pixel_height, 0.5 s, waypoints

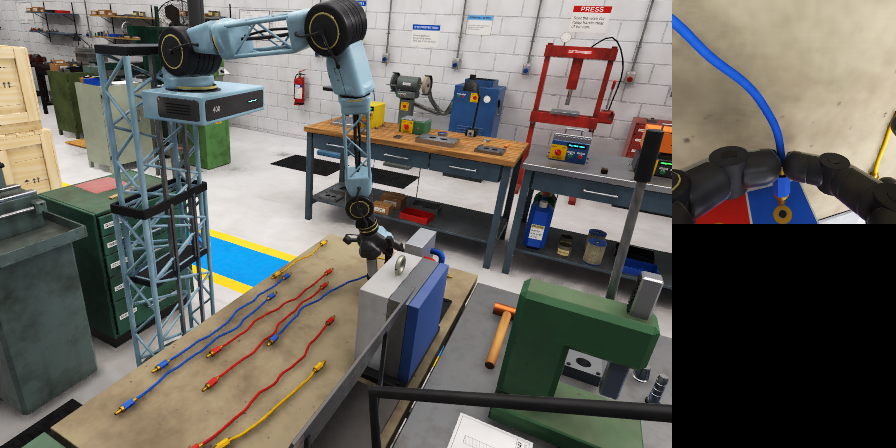R 192 695 1222, 37 91 15, 45 -32 83, 0, tips 0 -14 158, 30 93 176, 0 9 161, -30 93 177. Base. Camera 746, 2 40 92, 100 -5 0

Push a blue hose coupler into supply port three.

R391273054503501506499t500505497i500501500m500492495r500501500 B500500500
